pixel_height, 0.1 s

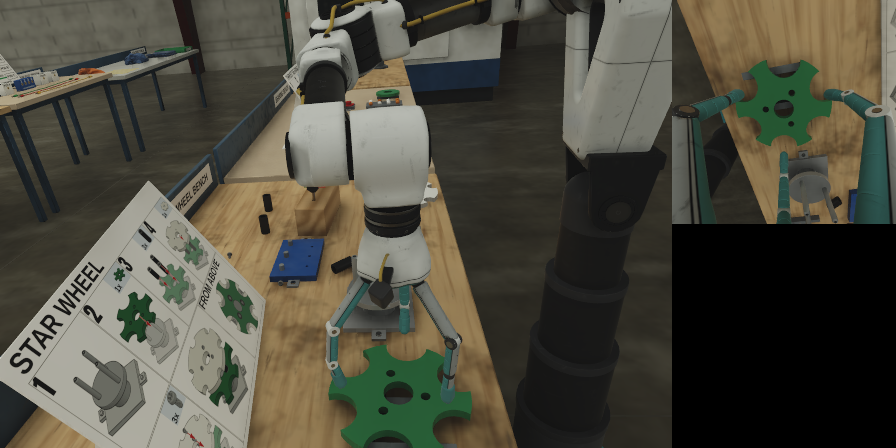R 41 435 442, 0 100 0, -71 0 70, 134, tips 0 -74 199, 64 37 199, -64 37 200. Base. Camera 515, -4 45 89, 100 9 0

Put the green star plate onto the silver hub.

R396363081500500500501t500500500i501500500m500500500
